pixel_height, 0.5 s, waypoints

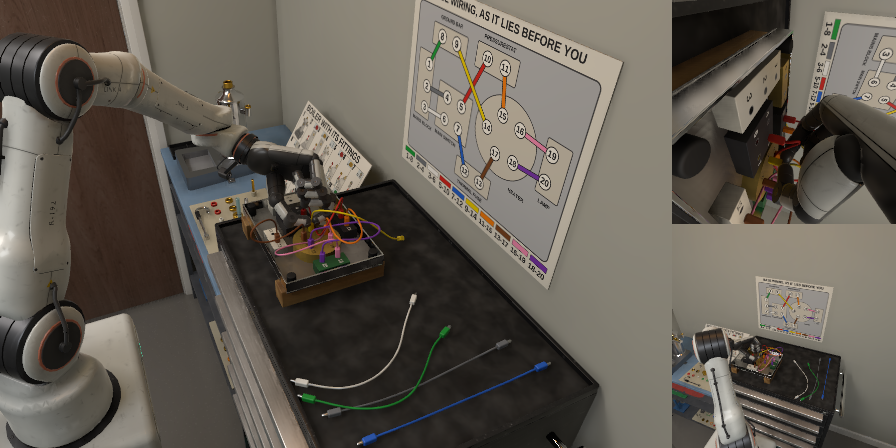R -42 652 856, 35 52 -78, 91 0 41, 0, tips 22 55 153, 26 78 155, 9 63 93, -14 59 83, -30 57 75. Base. Camera 740, 0 60 80, 100 0 0

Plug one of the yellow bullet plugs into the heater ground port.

R312227084499500500505t503492501i499508501m500499512r500499511l500498510 B500500500
